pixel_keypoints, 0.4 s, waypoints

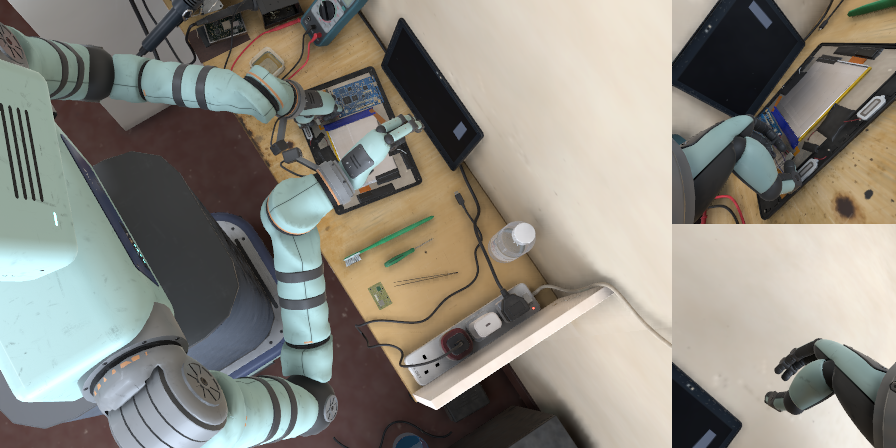R 101 -132 1025, 72 -34 61, 45 -44 -77, 25, tips 12 21 104, 20 58 106, 5 58 105. L -33 -189 1297, -5 21 98, -93 35 -12, 7, tips 15 -25 91, 15 -54 92, 5 -37 60. Base. Camera 1242, 0 -19 -98

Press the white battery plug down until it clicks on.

R510397500561374498576351502t500500500i500499500m500500500 L483306495472349495489339496t500500500i500500500m500500503 B500500500
